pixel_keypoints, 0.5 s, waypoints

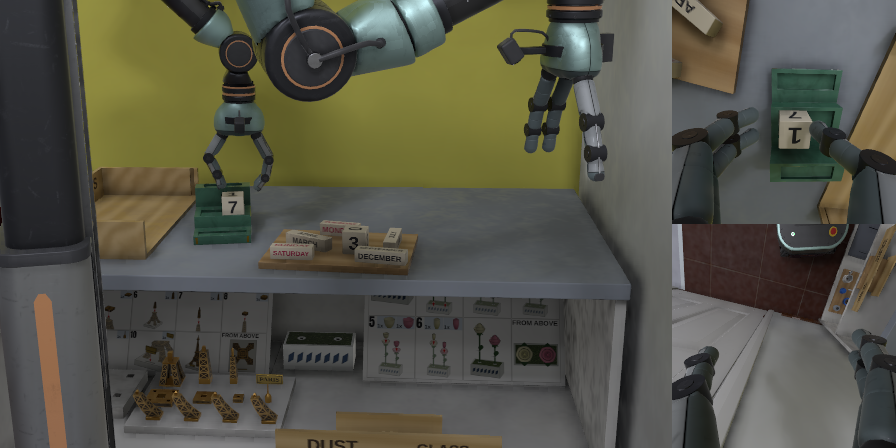R 261 -81 1066, 1 96 28, -20 -28 94, 126, tips 0 -75 146, 12 74 147, -12 74 147. L -176 -79 1723, -1 96 28, -100 0 -6, 49, tips 0 34 145, 12 -32 146, -12 -32 146. Base. Camera 519, -1 -96 -29

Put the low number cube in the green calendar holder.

R733233499757414500702374500 L498345445470444442513451435t500500500i500500500m500500500 B500500500
